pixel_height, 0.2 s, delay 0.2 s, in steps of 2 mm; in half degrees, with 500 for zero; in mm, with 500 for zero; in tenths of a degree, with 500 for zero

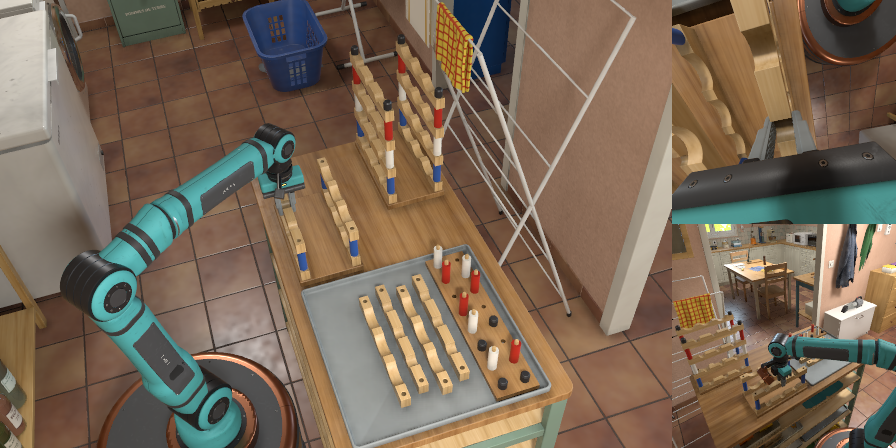R -243 1318 1364, 0 100 1, -96 0 -28, 24. Base. Camera 2300, -6 71 70, 100 8 0

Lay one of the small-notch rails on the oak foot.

R286210487500500500477 B500500500
